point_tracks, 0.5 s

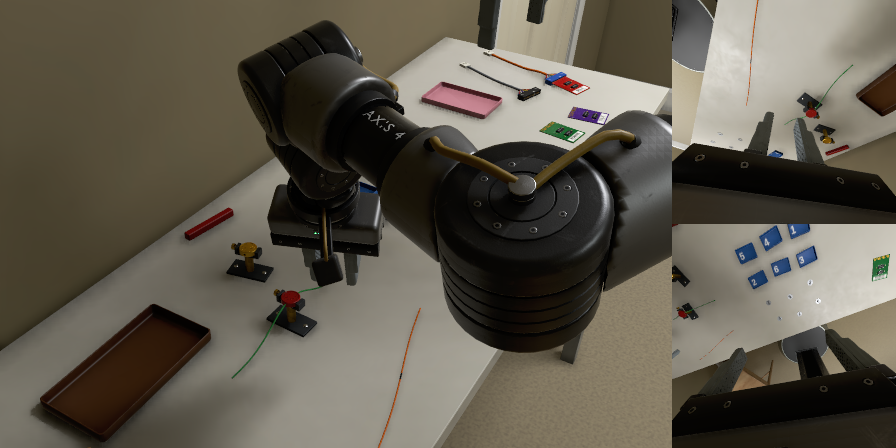R 229 -258 942, 0 81 59, 67 -44 60, 110. L -2 52 812, 7 59 81, -98 -11 16, 30. Camera 661, 0 -81 -59
0: (525.3, -72.1, 0.872)
1: (483.7, 38.8, 0.903)
2: (536.5, 11.5, 0.981)
10: (324.5, 204.8, 0.715)
11: (311.7, 267.1, 0.816)
12: (355.1, 272.3, 0.807)

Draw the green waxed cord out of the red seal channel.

0: (525.5, -72.1, 0.872)
1: (484.0, 38.8, 0.903)
2: (536.6, 11.6, 0.981)
10: (277.3, 200.0, 0.775)
11: (268.1, 272.7, 0.863)
12: (304.4, 285.7, 0.845)
